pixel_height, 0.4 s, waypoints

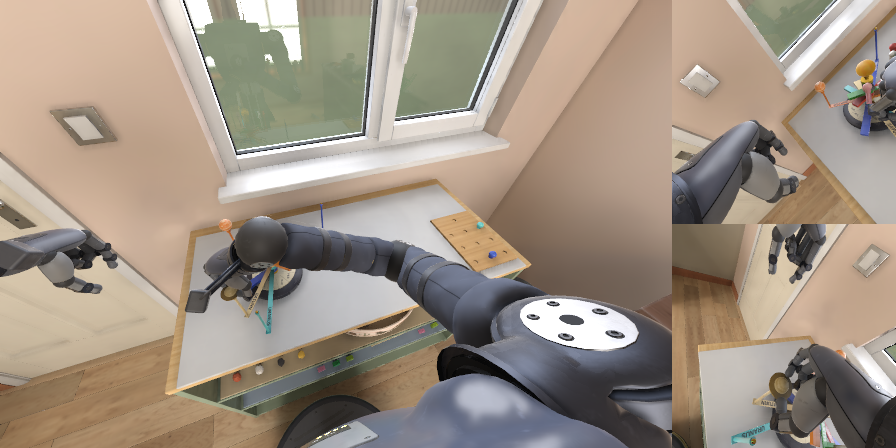R -218 441 230, -6 100 -7, -88 -2 47, 19, tips 15 23 107, 17 69 108, 7 44 69, -10 41 61, -22 40 55. L -423 354 216, 0 100 2, 11 2 -99, 20, tips 15 -22 125, 15 -72 126, 6 -43 74, -10 -40 66, -21 -39 60. Base. Head -26 46. Camera 624, 0 72 70, 100 0 0

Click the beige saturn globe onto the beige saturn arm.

R233295171500500500486t500503499i500495499m500500501r500500500l500499501 L101273270500500500501t500501500i500500500m500500500r500500500l500500500 E499500
